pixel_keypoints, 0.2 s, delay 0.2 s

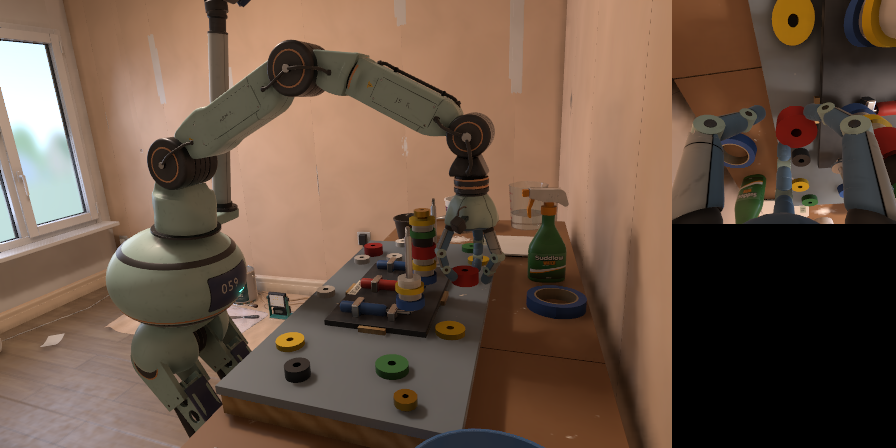R 253 88 821, 9 96 26, -50 -18 85, 51, tips 0 -32 146, 30 17 147, -30 17 147. Base. Camera 1196, -8 -96 -25

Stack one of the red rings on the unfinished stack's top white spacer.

R627400461637505467621494460t500500500i496500499m503500499 B500500500
